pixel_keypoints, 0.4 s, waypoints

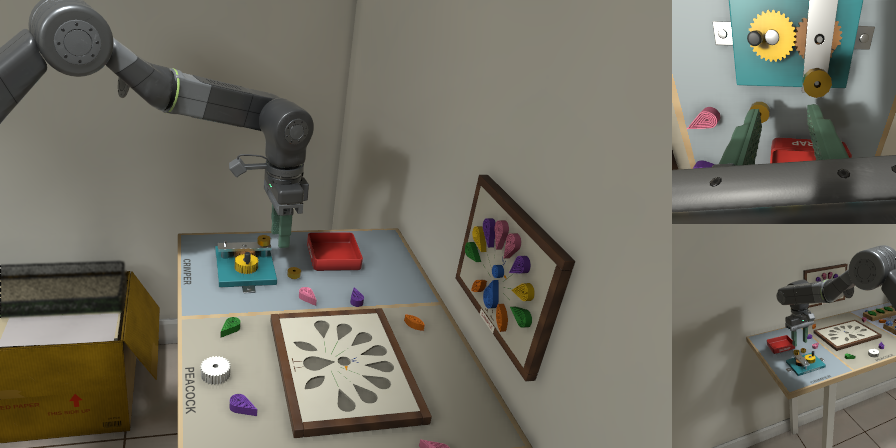R -108 20 1197, -10 87 48, -33 -48 81, 42. Camera 680, 10 -87 -48

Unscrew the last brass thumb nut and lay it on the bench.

R438425510426517510445499508
